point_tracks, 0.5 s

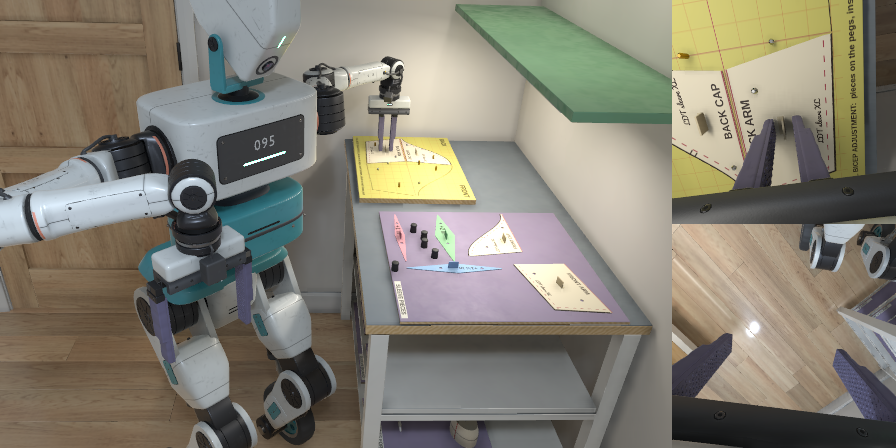R -202 172 939, -3 86 51, 73 -32 60, 128. L 163 -253 1946, -3 86 50, -100 -2 -2, 22. Base. Camera 795, 3 -86 -51
0: (200.5, 269.4, 0.879)
1: (164.6, 353.3, 0.895)
2: (245.6, 312.5, 0.984)
10: (387.3, 110.5, 1.885)
11: (378.3, 145.6, 1.945)
12: (391.2, 145.8, 1.946)
base: (0.000, 0.000, 0.000)

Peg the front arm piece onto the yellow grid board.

0: (200.6, 269.3, 0.879)
1: (164.6, 353.2, 0.895)
2: (245.7, 312.4, 0.984)
10: (401.1, 100.0, 1.838)
11: (391.3, 136.3, 1.898)
12: (404.5, 136.5, 1.899)
